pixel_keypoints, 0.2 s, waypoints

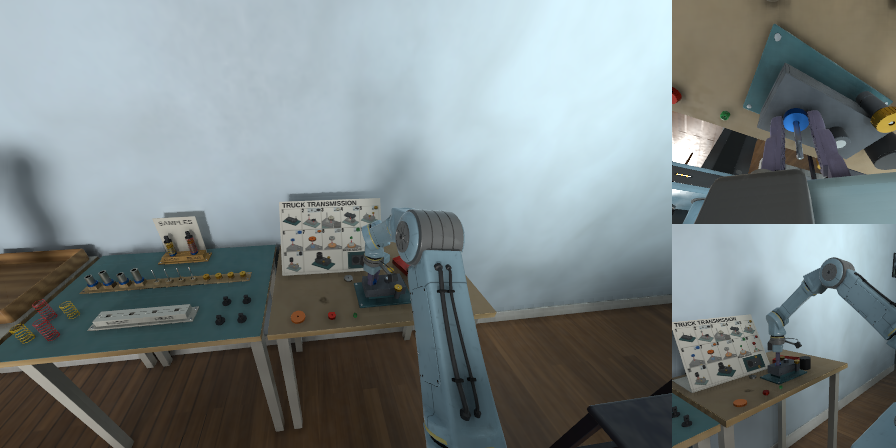R 125 203 863, -1 86 50, 68 -36 63, 25. Camera 1489, 0 -86 -51

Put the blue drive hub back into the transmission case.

R537544501532586510536582492
